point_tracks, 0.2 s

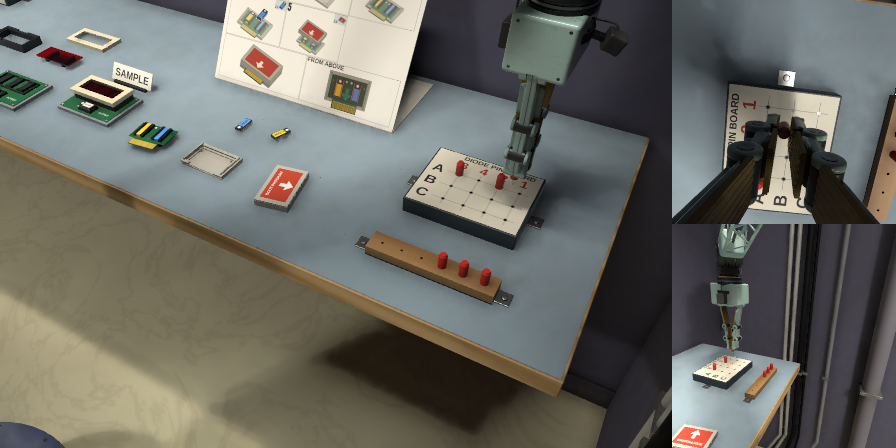R 271 -96 888, 1 72 70, -51 60 -61, 11. Camera 1514, -3 -71 -70
0: (536.9, 86.7, 0.804)
1: (521.9, 152.3, 0.897)
2: (515.0, 163.6, 0.878)

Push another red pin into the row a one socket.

0: (543.7, 91.0, 0.822)
1: (528.5, 156.4, 0.912)
2: (524.3, 163.6, 0.900)
